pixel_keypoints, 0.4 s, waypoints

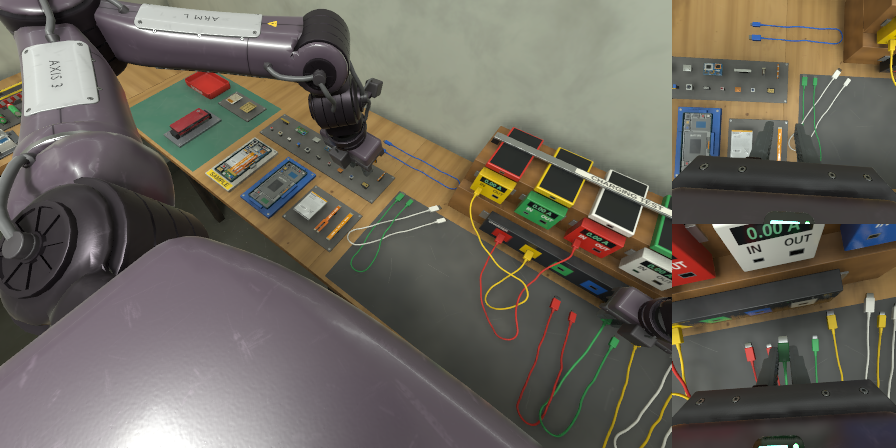R 547 186 564, 24 28 93, 71 61 -36, 14. L 53 -126 613, 25 25 93, 75 57 -35, 28. Base. Camera 1472, 0 -52 -85

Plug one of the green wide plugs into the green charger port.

R784581516736583510746593520 L512367502 B500500500
